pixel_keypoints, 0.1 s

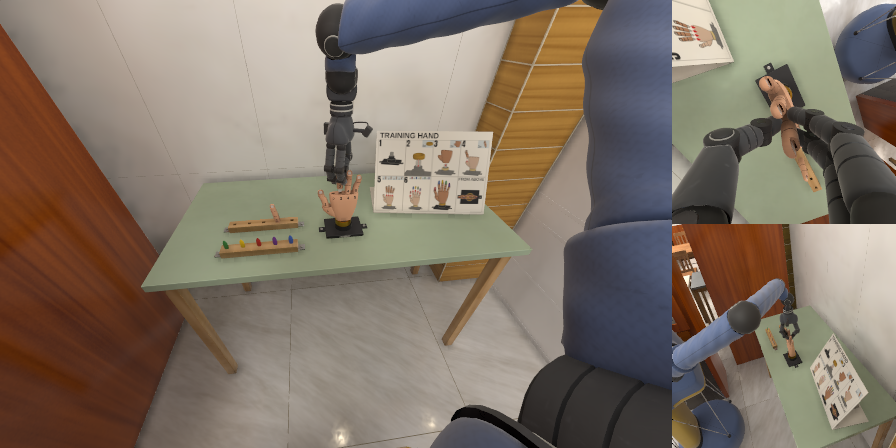R 14 -146 735, 0 80 60, -38 56 -74, 5, tips 0 -13 176, 15 13 177, -15 16 178. Base. Head -18 39. Camera 562, 0 -77 -64

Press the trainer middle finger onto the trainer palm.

R505370496505426495503429505t500519492i500487495m500481492 B500500500 E501500
